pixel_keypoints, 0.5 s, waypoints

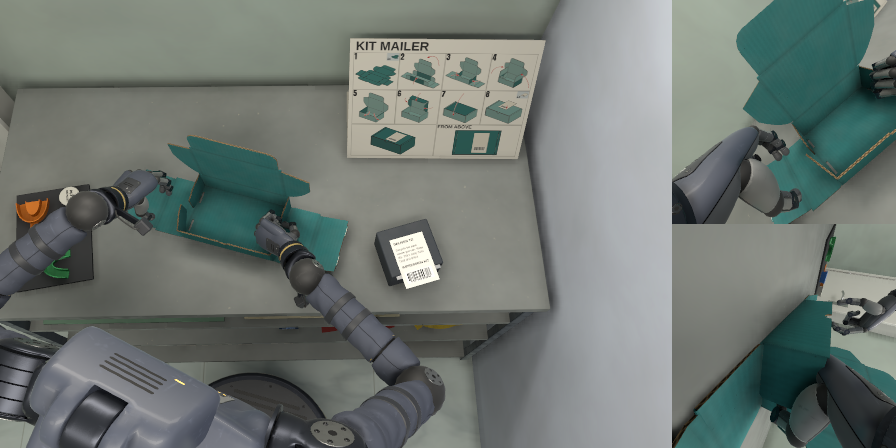R -127 -13 1379, 17 -60 78, -98 -13 12, 0, tips 21 36 105, 19 49 108, 7 45 63, -10 42 56, -22 42 50. L -392 -46 1316, 6 33 94, -41 87 -28, 49, tips 15 -15 124, 23 -79 125, 7 -79 125, -10 -40 66, -21 -39 59. Base. Camera 1314, 1 -36 -93

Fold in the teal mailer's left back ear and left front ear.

R434544512451493509442491509t499518489i505480482m500499500r500499500l501500500 L317457534327504531338468531t499500500i500501500m500501500r500500501l500500501 B500500500
